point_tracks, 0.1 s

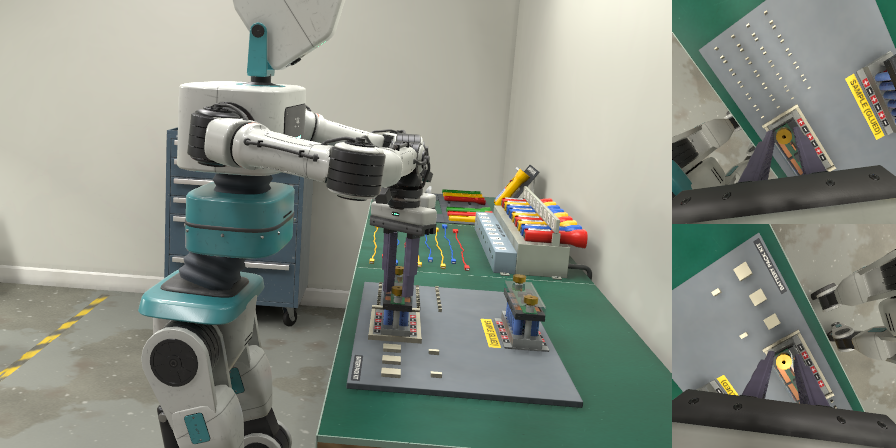R 123 126 1670, -5 98 19, -74 -17 65, 36. L 137 94 1835, -5 98 19, 88 14 -45, 36. Base. Camera 554, 5 -98 -19
0: (401.2, 227.6, 1.646)
1: (408.5, 290.1, 1.651)
2: (386.1, 283.9, 1.688)
10: (402.0, 211.9, 1.812)
11: (410.0, 268.2, 1.822)
12: (386.3, 264.0, 1.847)
base: (0.000, 0.000, 0.000)

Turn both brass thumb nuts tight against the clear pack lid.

0: (401.3, 227.6, 1.646)
1: (404.9, 289.1, 1.657)
2: (389.7, 284.9, 1.682)
10: (401.9, 211.8, 1.812)
11: (406.2, 267.5, 1.826)
12: (390.0, 264.7, 1.843)
